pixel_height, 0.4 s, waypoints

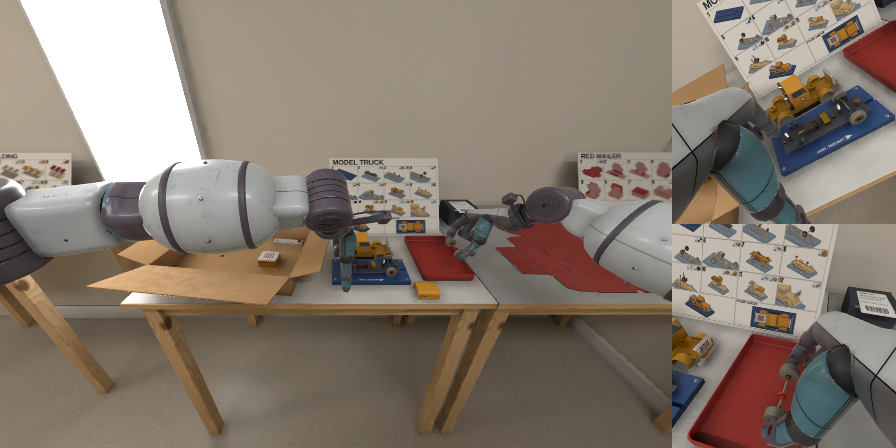R 366 394 601, -47 88 1, 1 0 100, 49, tips 21 10 153, 22 105 153, 8 54 85. L 23 372 480, 8 100 -1, 0 -1 -100, 83, tips 22 14 152, 22 -124 154, 9 -55 93. Base. Head 0 28. Camera 469, 0 47 88, 100 0 0

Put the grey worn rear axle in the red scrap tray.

R455256034500500500485t500506500i500495500m500500500 L344264097500500500501t500500500i500495498m500500500 B500500500
